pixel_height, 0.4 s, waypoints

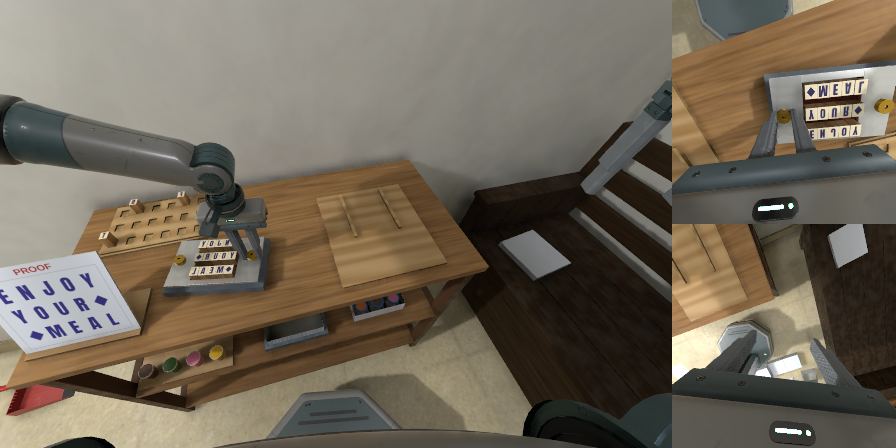R 448 255 286, 0 100 0, 97 0 -23, 100. L -213 529 356, 0 100 0, -99 0 -11, 25. Base. Camera 588, 0 76 65, 100 0 0

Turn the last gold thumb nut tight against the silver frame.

R633188333500500499500 L250252060500621501497 B500500500
